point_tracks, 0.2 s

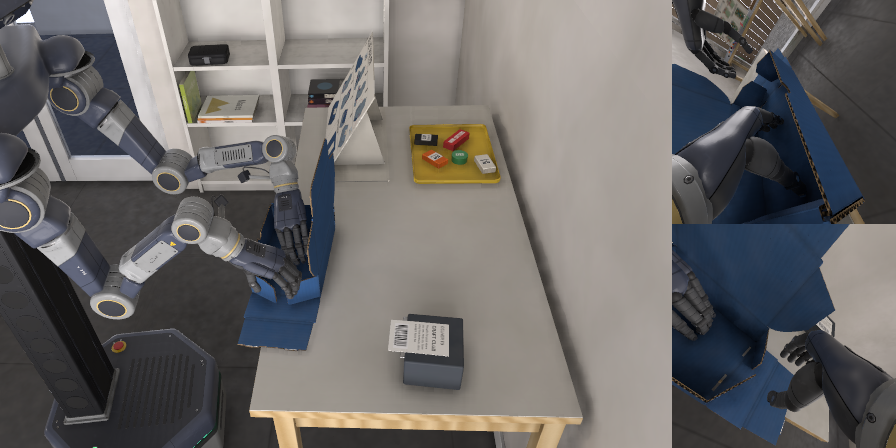R -129 129 1201, 12 75 65, 99 -9 -8, 57, tips 15 10 124, 21 83 125, 4 83 125, -13 83 121, -28 85 109. L -102 51 1418, 26 75 60, 6 -64 77, 96, tips 15 10 123, 21 -105 125, 4 -106 125, -13 -107 122, -28 -104 102. Base. Camera 1768, -5 -76 -65
0: (262.0, 242.7, 1.124)
1: (255.3, 286.0, 1.204)
2: (291.6, 283.1, 1.198)
3: (0.015, 0.010, 0.124)
4: (0.021, 0.083, 0.125)
5: (0.004, 0.083, 0.125)
6: (-0.013, 0.083, 0.121)
7: (-0.028, 0.085, 0.109)
10: (278.1, 206.1, 1.346)
11: (296.3, 228.4, 1.463)
12: (291.1, 259.5, 1.374)
13: (0.015, 0.010, 0.123)
14: (0.021, -0.105, 0.125)
15: (0.004, -0.106, 0.125)
16: (-0.013, -0.107, 0.122)
17: (-0.028, -0.104, 0.102)
base: (0.000, 0.000, 0.000)

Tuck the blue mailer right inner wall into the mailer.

0: (263.5, 248.4, 1.134)
1: (256.6, 290.8, 1.215)
2: (292.8, 288.5, 1.208)
6: (-0.013, 0.083, 0.122)
10: (278.7, 210.4, 1.354)
11: (296.0, 233.2, 1.467)
12: (291.2, 262.0, 1.386)
13: (0.017, 0.003, 0.126)
14: (0.022, -0.107, 0.123)
15: (0.004, -0.105, 0.125)
17: (-0.029, -0.104, 0.102)
